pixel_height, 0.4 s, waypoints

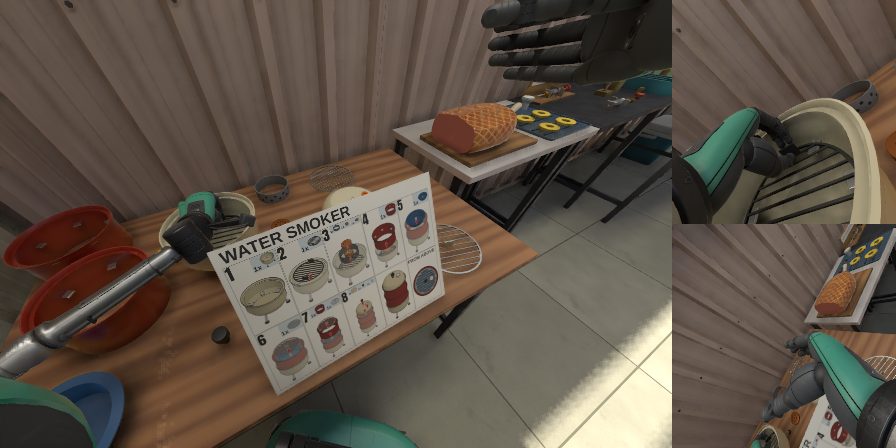R 167 27 302, -83 16 53, 55 18 81, 96, tips 15 -12 123, 21 106 124, 4 106 125, -13 107 122, -28 104 102. L -332 406 438, -22 84 49, 32 54 -78, 14, tips 15 -33 124, 24 -61 125, 7 -61 125, -10 -41 63, -22 -40 57. Base. Head 10 36. Camera 508, -2 72 70, 100 3 0

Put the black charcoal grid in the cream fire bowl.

R501024481 L216213106500500500499t500499500i500499499m500500500r500500503l500500502 B500500500
